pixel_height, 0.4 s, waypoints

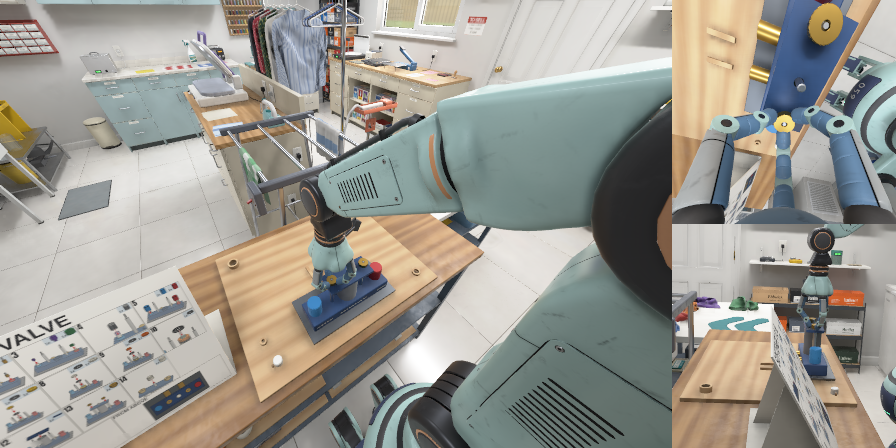R -11 469 295, 0 100 0, 37 0 -93, 19, tips 0 -17 146, 16 9 146, -15 8 146. Base. Camera 634, 0 69 72, 100 0 0

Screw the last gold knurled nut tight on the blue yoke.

R331278166500599500484t500519490i475486483m524486484 B500500500
